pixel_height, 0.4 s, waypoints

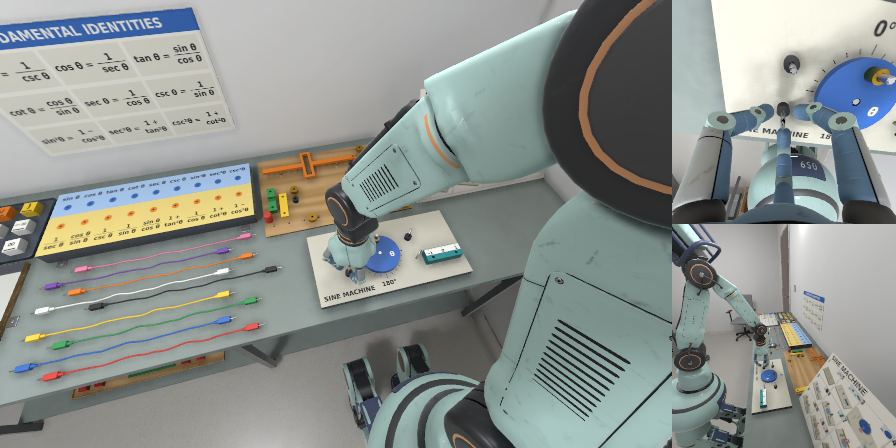R 32 579 260, 0 100 0, 99 0 -13, 26, tips 0 -22 146, 18 10 146, -18 10 146. Base. Camera 635, 0 84 55, 100 0 0

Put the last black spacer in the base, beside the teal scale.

R340244102500500500499t500500500i500500500m500500500 B500500500
